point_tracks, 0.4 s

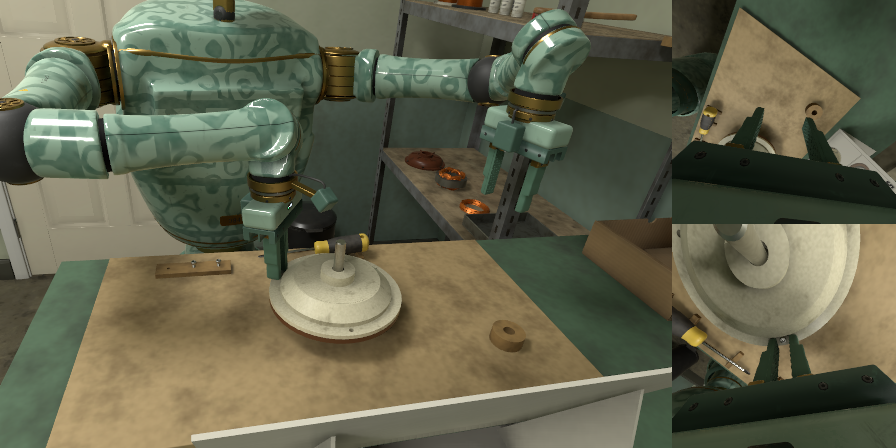R -90 65 690, -2 89 47, -27 44 -85, 16. L 257 -45 683, -9 87 49, 54 45 -71, 55. Base. Camera 471, 9 -87 -48
0: (272.5, 193.8, 0.634)
1: (280.6, 259.6, 0.705)
2: (271.7, 271.9, 0.675)
10: (528.3, 115.5, 0.624)
11: (525.3, 204.0, 0.657)
12: (485.4, 183.8, 0.709)
base: (0.000, 0.000, 0.000)

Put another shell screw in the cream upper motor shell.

0: (270.7, 181.8, 0.627)
1: (279.2, 249.7, 0.698)
2: (269.7, 261.6, 0.667)
10: (528.3, 115.7, 0.624)
11: (525.4, 204.2, 0.657)
12: (485.4, 184.0, 0.709)
